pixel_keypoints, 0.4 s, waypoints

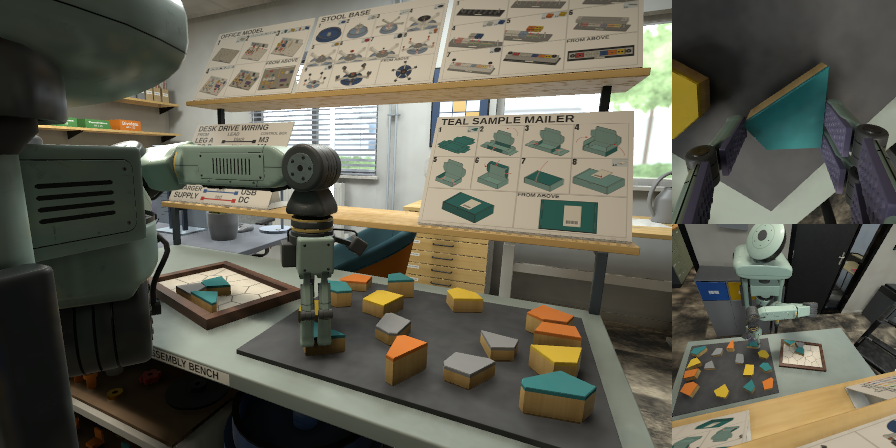R -38 159 602, -1 98 18, 22 18 -96, 59. Base. Camera 310, 1 -98 -18

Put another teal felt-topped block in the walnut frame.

R475534499472631492479659507 B500500500
